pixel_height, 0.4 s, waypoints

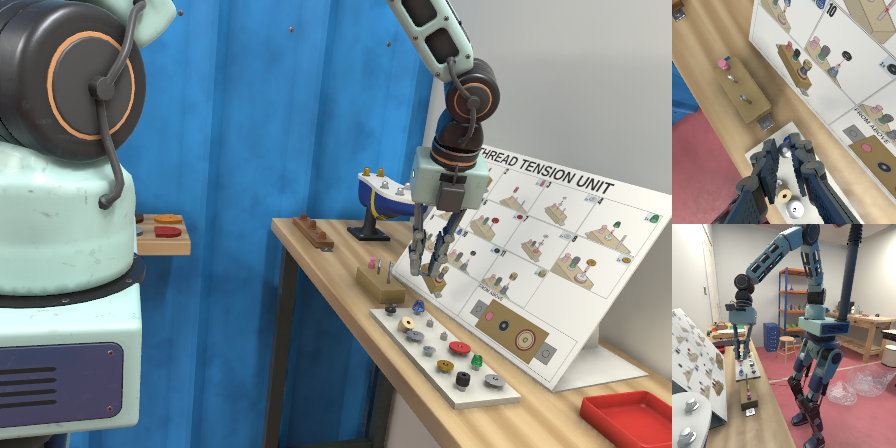R 173 271 825, 1 94 34, 100 0 -1, 16. Base. Camera 372, 3 27 96, 99 -12 0

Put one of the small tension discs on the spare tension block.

R388236103501498500484 B500500500
